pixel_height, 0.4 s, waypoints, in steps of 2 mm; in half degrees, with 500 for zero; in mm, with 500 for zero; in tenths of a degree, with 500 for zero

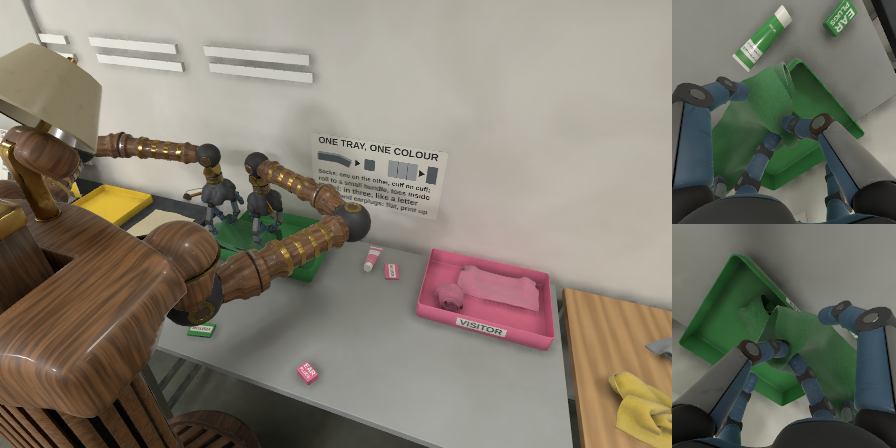R -253 889 1170, 3 100 8, -94 0 34, 5, tips 0 -6 177, 72 0 179, 2 19 176, -75 0 179. L -432 888 1235, 2 100 8, -94 -1 34, 8, tips 0 9 178, 72 0 179, 0 -18 178, -116 0 178. Base. Camera 1908, 0 60 80, 100 1 0

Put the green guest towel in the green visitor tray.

R275223506499501500495t500511493i500500500m498485491r500500500 L232213507500500500492t500486491i500500500m500521487r500500500 B500500500
